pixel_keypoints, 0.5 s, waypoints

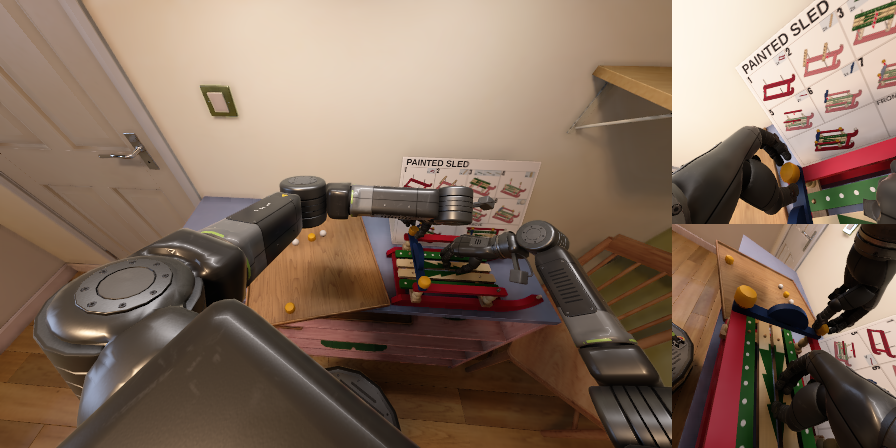R 345 127 656, 0 65 76, -83 -42 36, 15, tips 15 32 124, 23 61 125, 7 62 125, -10 40 66, -22 39 59. L 231 14 663, 1 66 75, 18 74 -65, 32, tips 15 -23 124, 24 -70 125, 6 -70 125, -10 -40 66, -21 -39 60. Base. Head 34 49. Camera 657, 0 -66 -75

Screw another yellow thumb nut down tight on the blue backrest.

R633535520623576513607564519t498488502i501501501m500500501r500500500l500500499 L589461504576513510577499496t500496500i500507500m500507500r500500500l500500500 B500500500 E499500
